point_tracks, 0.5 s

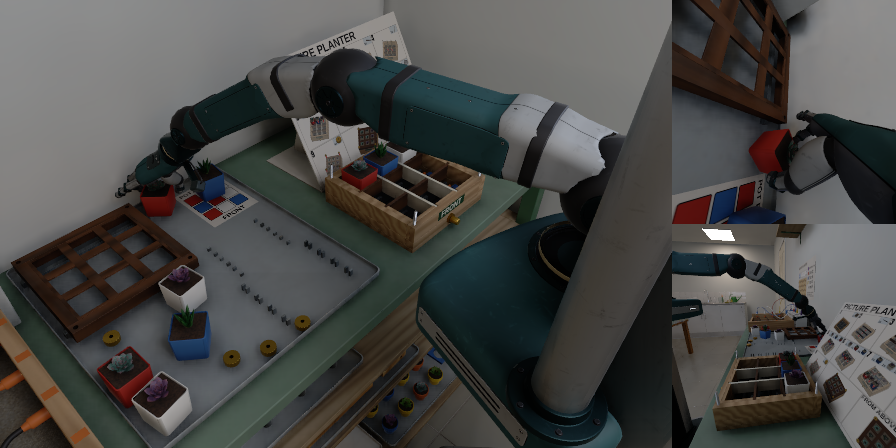R -352 -73 1124, 5 34 94, -100 9 2, 83, tips 15 29 125, 27 143 97, 4 110 125. Base. Camera 730, -1 -76 -65
0: (146.2, 162.9, 1.012)
1: (192.1, 186.3, 1.123)
2: (143.8, 190.8, 1.125)
3: (0.015, 0.029, 0.125)
4: (0.027, 0.143, 0.097)
5: (0.004, 0.110, 0.125)
base: (0.000, 0.000, 0.000)

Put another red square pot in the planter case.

0: (147.5, 164.6, 1.014)
1: (190.4, 188.0, 1.126)
2: (147.5, 192.0, 1.128)
3: (0.015, 0.038, 0.122)
4: (0.027, 0.144, 0.097)
5: (0.004, 0.105, 0.126)
